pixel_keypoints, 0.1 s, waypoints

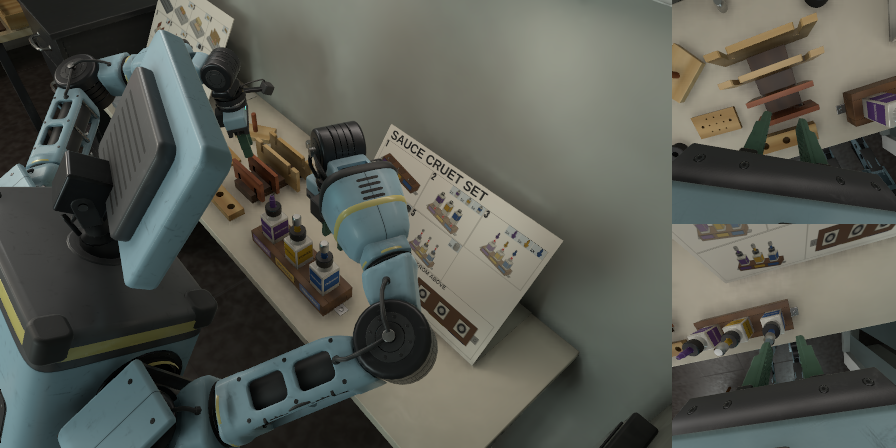R -1 22 918, -2 67 74, 63 58 -52, 34. L -212 -187 1203, 14 66 74, 15 72 -68, 36. Base. Camera 897, 1 -68 -73

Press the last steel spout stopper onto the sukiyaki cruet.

R520473479506530481526557480 L412313531430381532425361530 B500500500
